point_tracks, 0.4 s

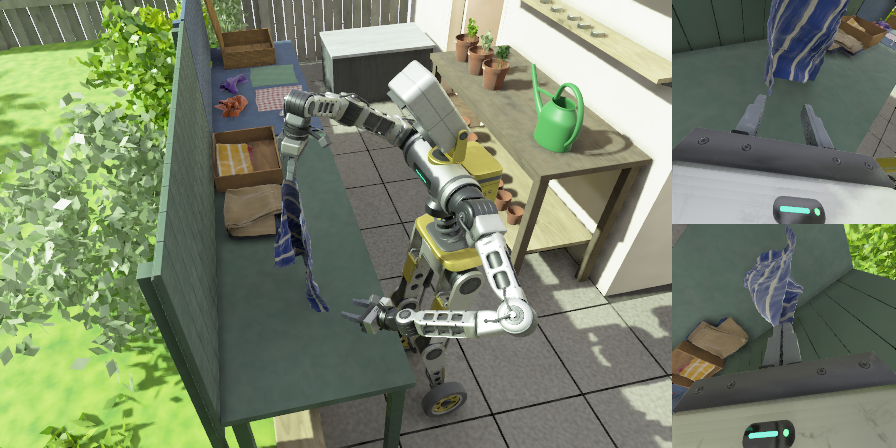R -123 -134 1319, -16 80 58, -19 55 -81, 1. L 46 260 1469, -74 -7 67, 59 -55 59, 50. Base. Camera 2112, -3 -75 -66
0: (295.3, 134.7, 1.249)
1: (291.3, 172.3, 1.328)
2: (289.2, 176.0, 1.310)
10: (381.6, 315.5, 1.388)
11: (356.5, 300.4, 1.489)
12: (343.5, 315.4, 1.448)
base: (0.000, 0.000, 0.000)

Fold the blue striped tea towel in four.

0: (295.3, 134.6, 1.249)
1: (291.3, 172.4, 1.327)
2: (289.3, 175.8, 1.311)
